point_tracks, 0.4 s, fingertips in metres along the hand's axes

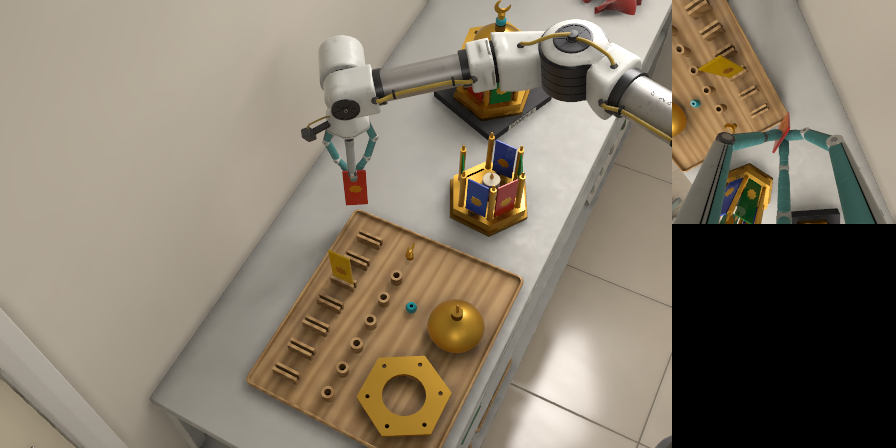R 34 -101 1584, 8 56 82, -4 -82 56, 1, tips 0 -9 199, 4 3 199, -5 3 199. Base. Camera 2274, -8 -55 -83
0: (347.9, 131.2, 1.485)
1: (352.4, 175.5, 1.578)
2: (351.9, 167.2, 1.589)
3 thumb: (0.000, -0.009, 0.199)
4 index: (0.004, 0.003, 0.199)
5 middle: (-0.005, 0.003, 0.199)
base: (0.000, 0.000, 0.000)

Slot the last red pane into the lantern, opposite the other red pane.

0: (397.2, 101.0, 1.522)
1: (400.3, 146.3, 1.614)
2: (397.5, 139.0, 1.625)
3 thumb: (0.000, 0.002, 0.195)
4 index: (-0.006, -0.006, 0.194)
5 middle: (0.005, -0.007, 0.194)
